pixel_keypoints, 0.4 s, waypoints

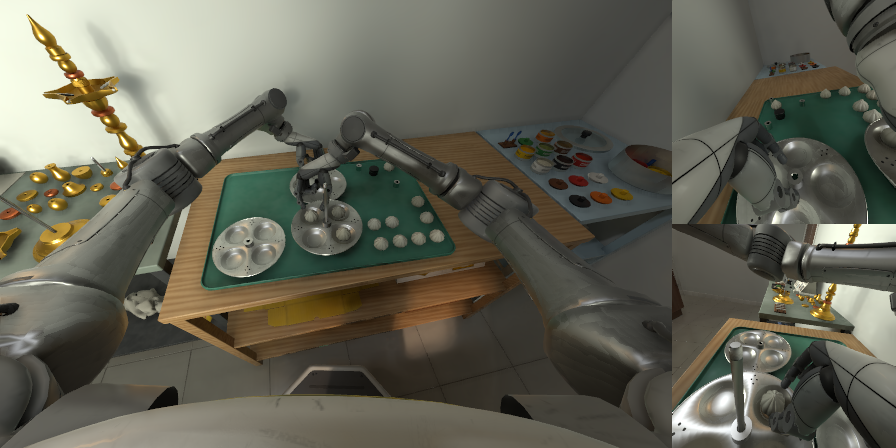R -66 -52 624, -6 88 47, -99 -11 9, 22, tips 14 23 134, 17 77 135, 7 47 74, -11 44 66. L -69 -173 759, 19 86 48, -89 35 -29, 24, tips 14 -23 135, 17 -78 136, 7 -47 80, -11 -43 71. Camera 535, 0 -63 -78

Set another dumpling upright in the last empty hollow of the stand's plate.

R497394445503461475485454487t500497500i500504500m499500506r500499505 L470367499472426497486419501t500500500i500500500m500500500r500500500
